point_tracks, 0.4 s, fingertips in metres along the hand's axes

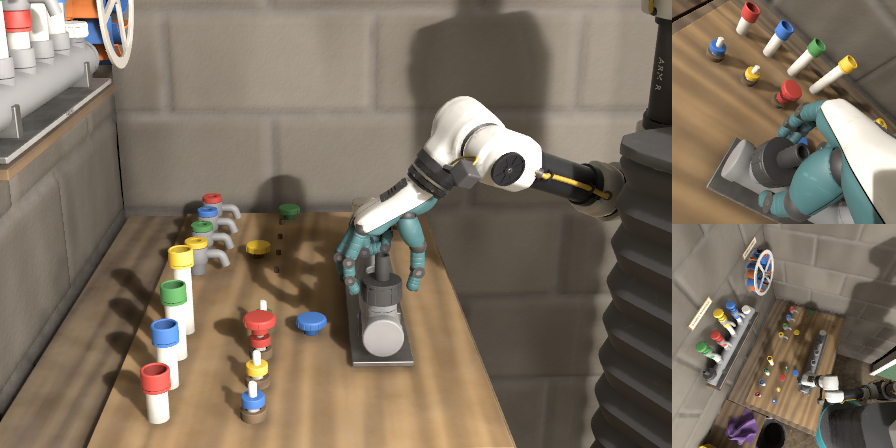R 61 75 1106, 1 94 33, -100 2 -2, 60, tips 15 9 124, 23 85 125, 6 84 125, -10 40 63, -22 40 56. Base. Camera 552, 0 -94 -33
0: (383.3, 192.7, 1.067)
1: (413.1, 280.4, 1.107)
2: (351.4, 281.4, 1.106)
3 thumb: (0.015, 0.009, 0.124)
4 index: (0.023, 0.085, 0.125)
5 middle: (0.006, 0.084, 0.125)
6 ring: (-0.010, 0.040, 0.063)
7 little: (-0.022, 0.040, 0.056)
base: (0.000, 0.000, 0.000)

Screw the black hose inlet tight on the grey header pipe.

0: (383.2, 193.0, 1.066)
1: (409.7, 276.5, 1.120)
2: (354.0, 285.9, 1.092)
4 index: (0.024, 0.084, 0.125)
5 middle: (0.007, 0.084, 0.125)
6 ring: (-0.010, 0.040, 0.066)
7 little: (-0.021, 0.040, 0.058)
